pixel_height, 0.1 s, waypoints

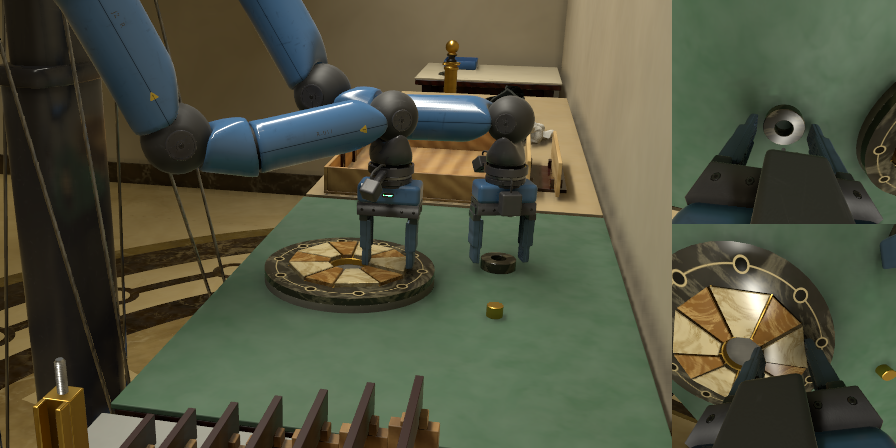R 87 445 1198, 0 100 0, 98 0 -21, 58. L 275 461 1265, 0 100 0, -100 0 -9, 72. Base. Camera 487, 0 31 95, 100 -1 0

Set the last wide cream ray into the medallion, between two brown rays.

R387256042500502500506 L498253026500500500474 B500500499
